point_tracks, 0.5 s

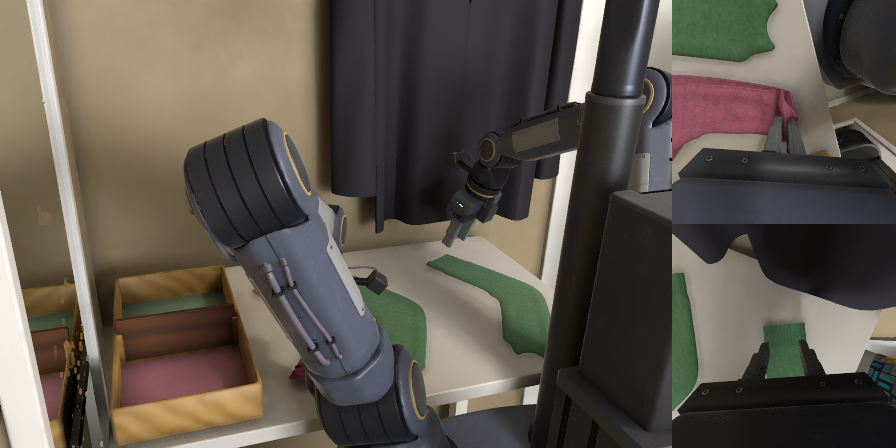R 253 28 1288, -27 75 60, 71 -26 65, 42. L -30 212 921, -1 92 38, -15 38 -91, 7. Base. Camera 580, 1 -93 -38
0: (478.3, 191.6, 1.216)
1: (446.0, 240.1, 1.268)
2: (463.2, 232.2, 1.308)
10: (315.4, 293.5, 0.875)
11: (313.7, 368.7, 0.908)
12: (316.9, 358.4, 0.933)
base: (0.000, 0.000, 0.000)

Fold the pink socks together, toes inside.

0: (478.4, 191.4, 1.216)
1: (446.1, 240.0, 1.268)
2: (463.2, 232.1, 1.308)
10: (310.0, 220.8, 0.911)
11: (310.5, 295.1, 0.946)
12: (310.1, 288.5, 0.966)
